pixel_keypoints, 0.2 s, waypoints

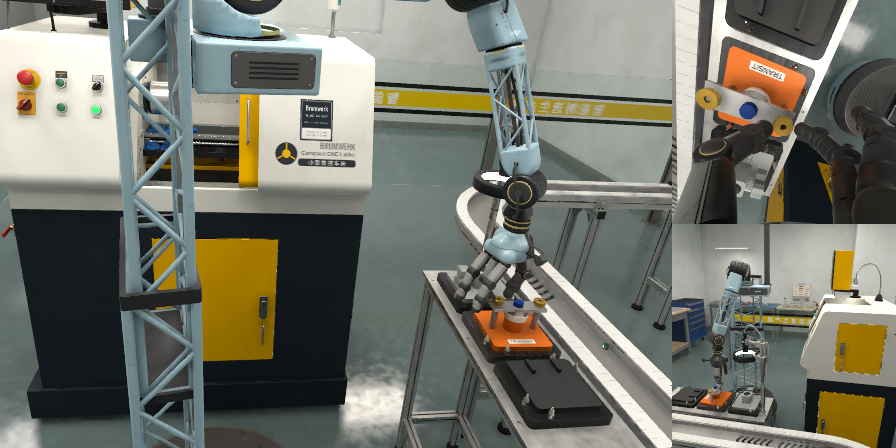R 408 170 1345, -8 91 41, -90 11 -41, 28, tips 0 -27 176, 30 95 175, 0 24 178, -30 95 176. Base. Camera 799, 9 -91 -42

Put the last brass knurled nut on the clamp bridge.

R672538502666595510657608494t500496500i500519490m500505500r500520489
